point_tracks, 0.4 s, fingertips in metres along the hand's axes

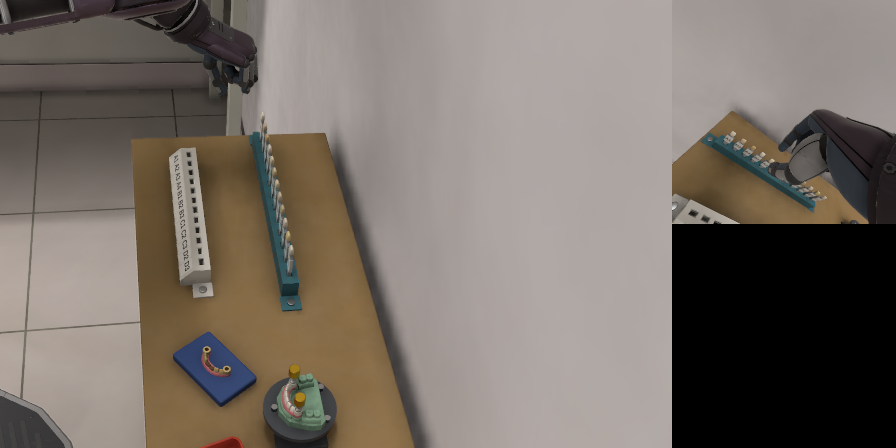R -142 -191 1214, -2 70 71, 99 -7 10, 10, tips 13 24 105, 13 55 105, 5 37 63, -8 34 55, -17 33 50. Base. Camera 908, 12 -70 -70
0: (227.3, 10.1, 1.129)
1: (222.3, 86.3, 1.212)
2: (243.6, 85.1, 1.216)
3 thumb: (0.013, 0.024, 0.105)
4 index: (0.013, 0.055, 0.105)
5 middle: (0.005, 0.037, 0.063)
6 ring: (-0.008, 0.034, 0.055)
7 little: (-0.017, 0.033, 0.050)
base: (0.000, 0.000, 0.000)

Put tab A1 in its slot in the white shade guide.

0: (227.6, 8.6, 1.137)
1: (223.1, 84.2, 1.221)
2: (244.3, 82.9, 1.224)
4 index: (0.013, 0.055, 0.106)
5 middle: (0.006, 0.037, 0.062)
6 ring: (-0.009, 0.034, 0.056)
7 little: (-0.018, 0.033, 0.051)
